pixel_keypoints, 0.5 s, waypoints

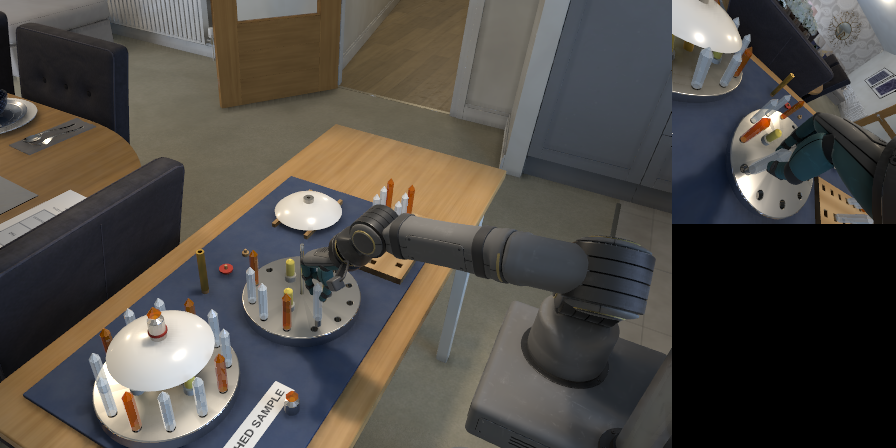R -34 122 958, -4 81 59, -74 -43 53, 6, tips 13 26 104, 13 50 106, 6 38 53. Base. Camera 1607, 4 -81 -59

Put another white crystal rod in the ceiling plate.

R480525501481608502474600499t501509498i501491497m500500500 B500500500
